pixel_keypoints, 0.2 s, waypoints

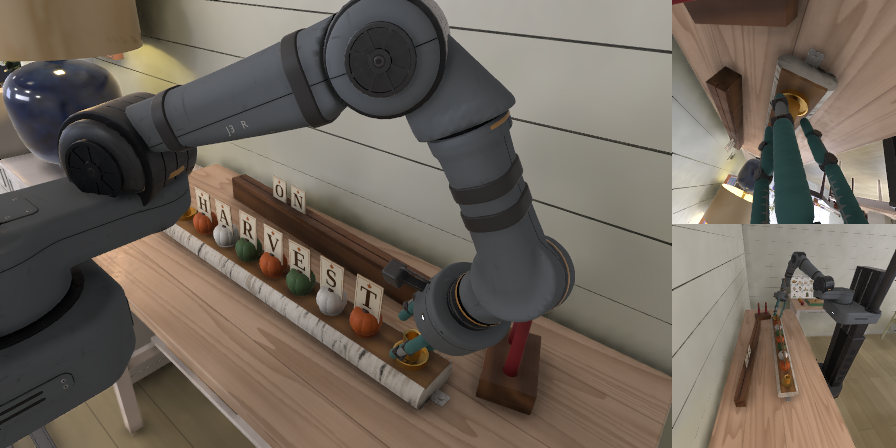R 115 171 688, -20 42 89, 22 90 -37, 54. Base. Camera 570, 3 -87 -49

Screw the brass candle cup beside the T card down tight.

R602619518566633510582702496 B500500500
